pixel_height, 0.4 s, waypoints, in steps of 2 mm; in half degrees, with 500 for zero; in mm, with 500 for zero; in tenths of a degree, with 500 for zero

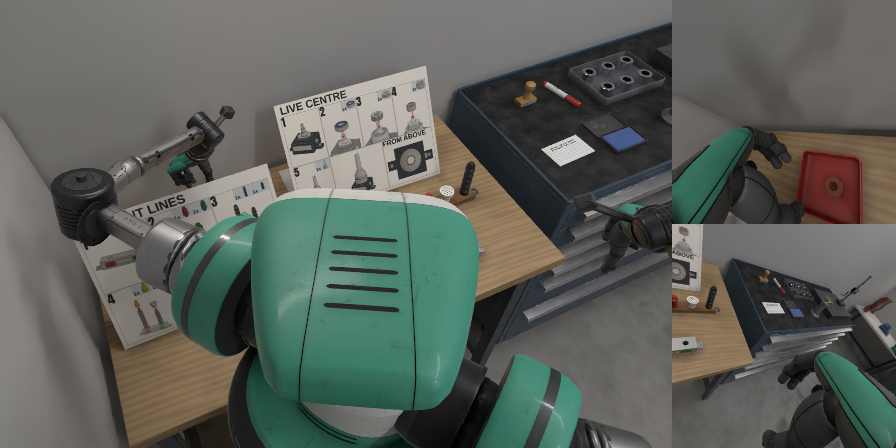R 462 732 526, -1 100 -1, 45 1 89, 58, tips 14 10 124, 24 83 125, 6 83 125, -10 40 66, -21 39 59. L -347 941 889, 13 99 -7, 90 -14 -41, 47, tips 14 -16 124, 24 -78 125, 6 -78 125, -10 -41 65, -22 -39 58. Base. Camera 1932, -1 78 63, 100 1 0

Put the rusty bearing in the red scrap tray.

R609250600t500500500i500500500m500500500r500500500l500500500 L194178506502507496499t500500500i500500500m500501500r500501502l500500501 B500500500
